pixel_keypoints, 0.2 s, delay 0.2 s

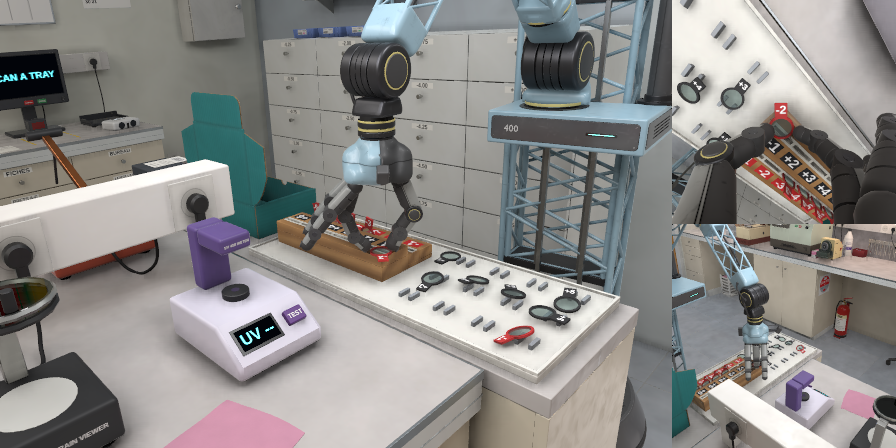R 72 25 911, 4 94 34, -100 3 5, 24, tips 0 -25 176, 30 120 161, 0 22 178, -30 120 161. Camera 430, -5 -94 -35

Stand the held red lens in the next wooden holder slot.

R540417499555518499526519499t500499500i500505496m500501500r500504497
